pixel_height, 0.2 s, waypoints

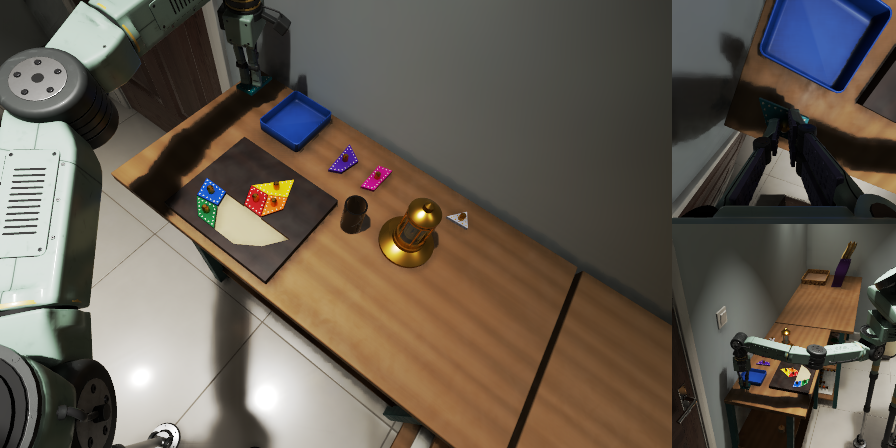R -130 527 641, 0 100 0, -19 0 -98, 10. Base. Camera 603, 9 88 47, 99 -10 0

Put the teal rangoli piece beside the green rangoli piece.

R250077083500490500496 B500500500
